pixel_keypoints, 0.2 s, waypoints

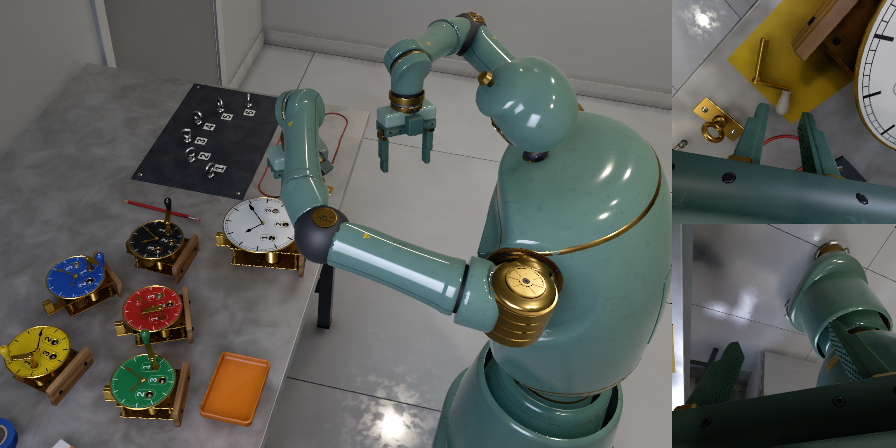R 143 -130 1448, 3 84 54, 93 -22 29, 84. L -82 -63 1438, -8 69 72, -92 23 -33, 30. Camera 1009, 5 -71 -70

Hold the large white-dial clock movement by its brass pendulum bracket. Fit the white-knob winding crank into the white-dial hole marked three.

R549333499525421499571406499 L450354447440437445458419454
